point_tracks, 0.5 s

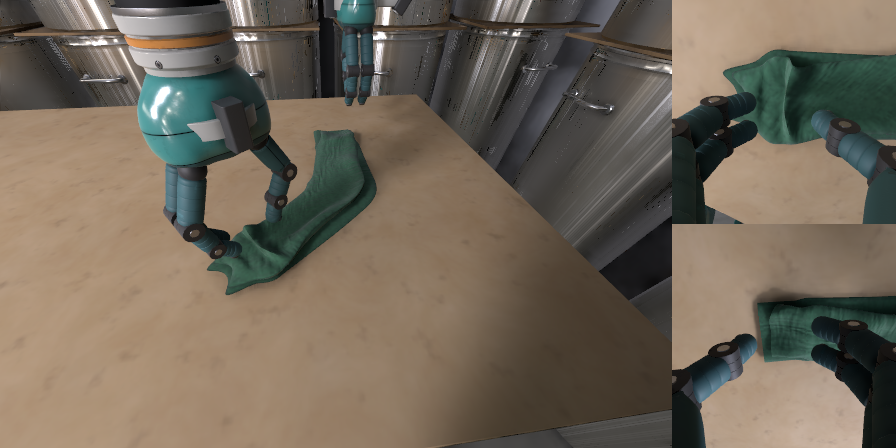R 29 -240 445, 1 71 70, 17 69 -70, 40, tips 0 -29 145, 12 28 146, -12 28 147. L -92 1 263, 0 70 71, 69 -51 51, 40, tips 0 29 145, 12 -28 147, -12 -28 146. Base. Head -42 45. Camera 1036, 0 -71 -71
0: (354.3, -1.1, 0.360)
1: (347.7, 84.0, 0.466)
2: (354.9, 94.5, 0.423)
3: (0.000, -0.029, 0.145)
4: (0.012, 0.028, 0.146)
5: (-0.012, 0.028, 0.147)
10: (207.0, 106.2, 0.178)
11: (272.0, 209.8, 0.278)
12: (222.5, 239.0, 0.248)
13: (0.000, 0.029, 0.145)
14: (0.012, -0.028, 0.147)
15: (-0.012, -0.028, 0.146)
base: (0.000, 0.000, 0.000)
head: (-0.731, 0.785)

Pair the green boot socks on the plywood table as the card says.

0: (354.3, -1.1, 0.360)
1: (347.7, 84.1, 0.465)
2: (354.8, 94.4, 0.424)
10: (218.2, 134.2, 0.194)
11: (276.0, 222.5, 0.295)
12: (229.9, 251.5, 0.264)
head: (-0.728, 0.785)
